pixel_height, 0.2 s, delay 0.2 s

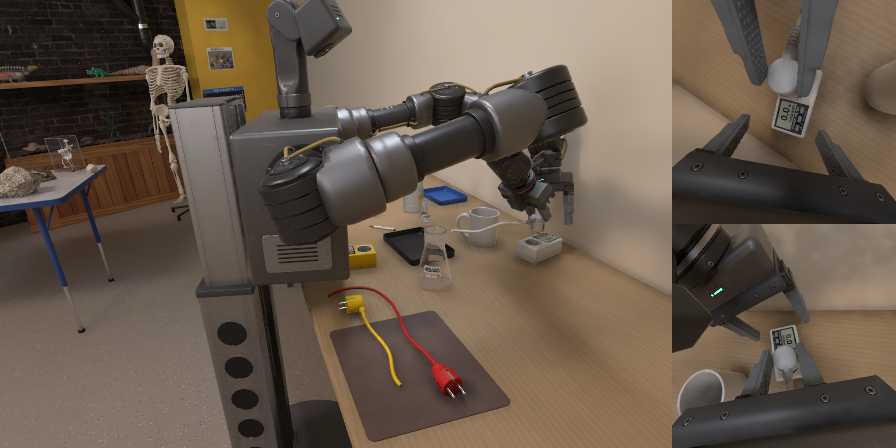R 486 375 920, 58 75 34, 49 1 -87, 33. L 538 412 959, 1 94 -34, -47 31 83, 92. Base. Camera 503, -2 37 93, 100 6 0

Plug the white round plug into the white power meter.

R536213125500500500491 L548220088500500500500 B500500500
